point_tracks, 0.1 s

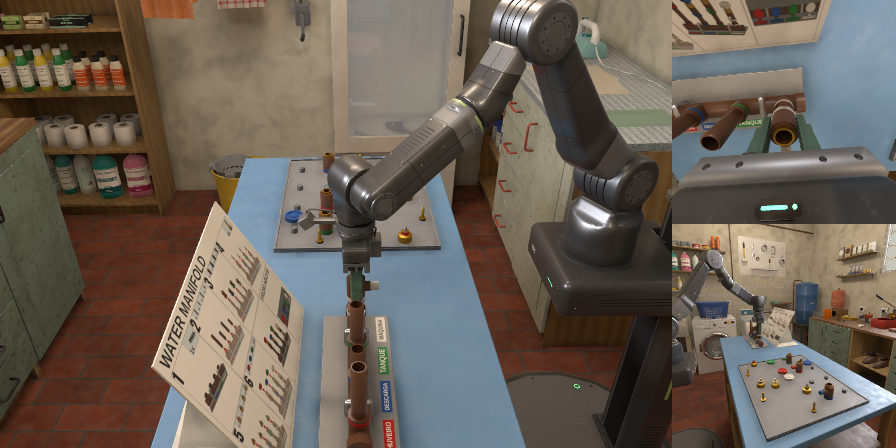R 38 119 1098, 3 85 52, 1 -52 85, 34. Base. Camera 791, -3 -85 -52
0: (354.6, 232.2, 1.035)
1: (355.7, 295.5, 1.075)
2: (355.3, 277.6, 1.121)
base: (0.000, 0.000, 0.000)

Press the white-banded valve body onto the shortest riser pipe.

0: (354.9, 234.1, 1.037)
1: (355.8, 295.5, 1.081)
2: (355.4, 280.9, 1.119)
